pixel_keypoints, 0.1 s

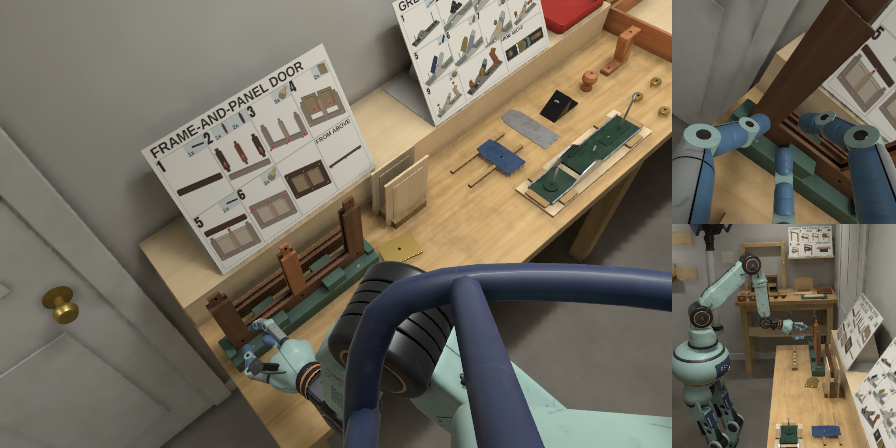R -145 216 981, -67 -26 70, 62 -71 33, 32, tips 0 -23 147, 20 12 147, -22 12 147. Base. Camera 1890, -10 -56 -82

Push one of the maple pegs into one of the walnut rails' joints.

R466698497425696511439665511t500503500i497498500m504498500 B500500500
